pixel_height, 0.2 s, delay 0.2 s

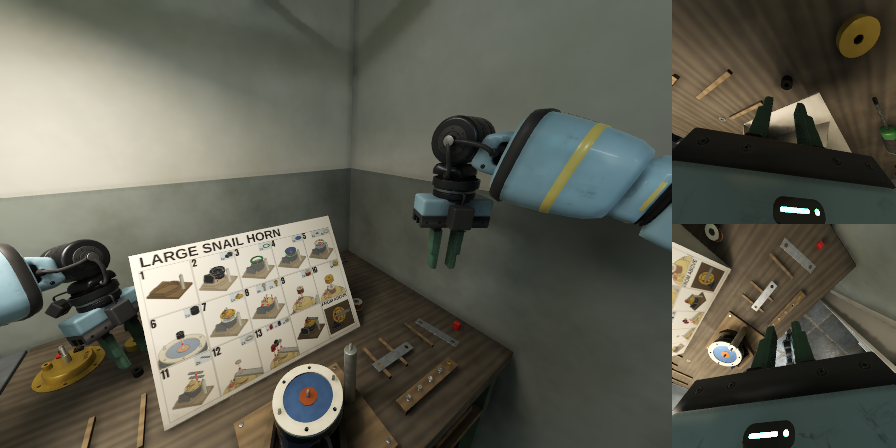R 194 214 390, 0 100 1, 100 0 0, 22. L -405 407 360, 28 96 -8, 22 1 98, 31. Base. Camera 465, 0 34 94, 100 0 0

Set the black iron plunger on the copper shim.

R440259252 L134355050500500500500 B500500500
